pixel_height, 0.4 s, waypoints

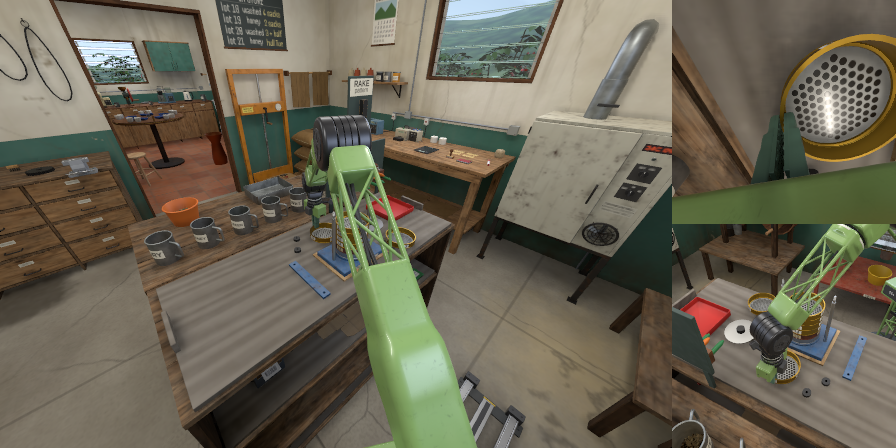R -97 653 969, 0 100 0, 65 0 -76, 4. Base. Head -10 33. Camera 681, 0 54 84, 100 0 0

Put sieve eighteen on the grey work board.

R315227026500500500515
